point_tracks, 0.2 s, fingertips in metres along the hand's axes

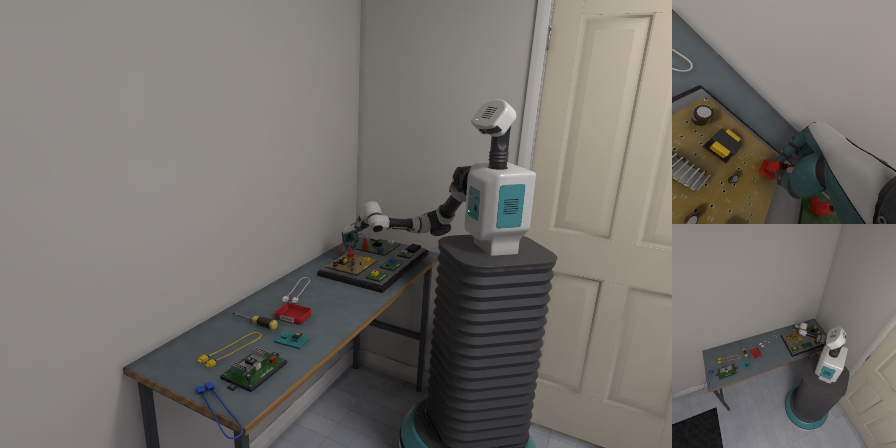R 69 109 2248, 5 90 43, -86 -18 48, 0, tips 12 38 123, 20 58 125, 7 45 62, -10 43 56, -22 41 51. Base. Camera 888, 1 -95 -31
0: (349.0, 223.2, 2.196)
1: (351.9, 247.2, 2.243)
2: (348.1, 246.3, 2.253)
3 thumb: (0.012, 0.038, 0.123)
4 index: (0.020, 0.058, 0.125)
5 middle: (0.007, 0.045, 0.062)
6 ring: (-0.010, 0.043, 0.056)
7 little: (-0.022, 0.041, 0.051)
base: (0.000, 0.000, 0.000)

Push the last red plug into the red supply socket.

0: (349.2, 223.3, 2.197)
1: (352.0, 247.5, 2.243)
2: (348.1, 246.7, 2.252)
3 thumb: (0.017, 0.054, 0.117)
4 index: (0.019, 0.040, 0.118)
